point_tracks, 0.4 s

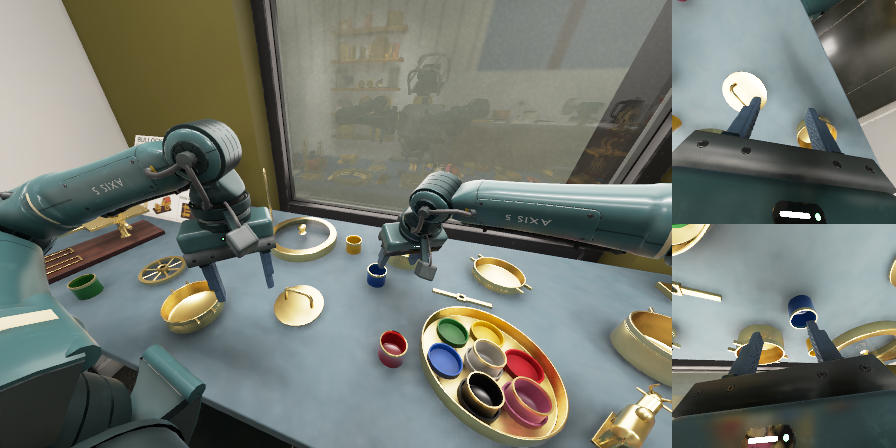R 137 82 502, -6 58 81, -99 8 -13, 62. L -144 98 357, 1 86 51, -92 20 -33, 62. Base. Camera 415, 0 -86 -51
0: (414.8, 229.8, 0.405)
1: (413.3, 257.7, 0.508)
2: (378.6, 261.6, 0.497)
10: (225.3, 218.8, 0.296)
11: (216.5, 292.3, 0.343)
12: (271.0, 277.2, 0.370)
base: (0.000, 0.000, 0.000)

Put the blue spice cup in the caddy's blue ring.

0: (392.2, 232.4, 0.424)
1: (393.0, 258.1, 0.529)
2: (360.0, 263.1, 0.514)
10: (167.0, 211.4, 0.324)
11: (165.2, 282.7, 0.366)
12: (219.7, 265.3, 0.403)
